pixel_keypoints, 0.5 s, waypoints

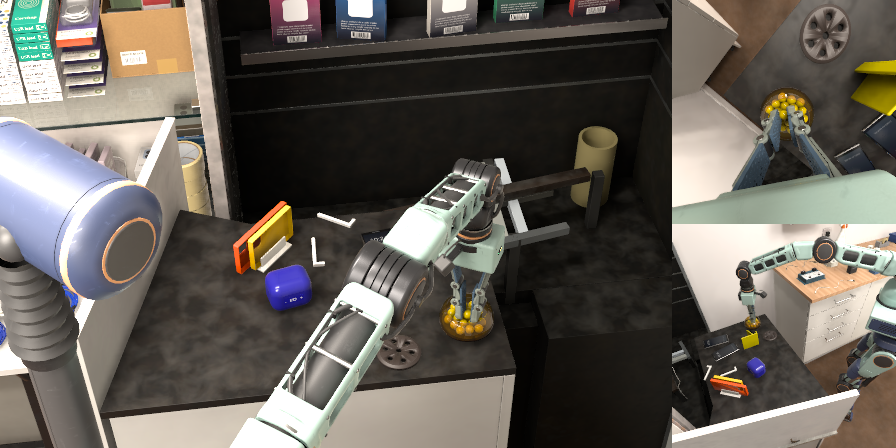R 227 145 1925, 4 74 67, -92 -23 32, 14. Camera 1463, -3 -74 -67

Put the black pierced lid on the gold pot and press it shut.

R633547500644628499617618501
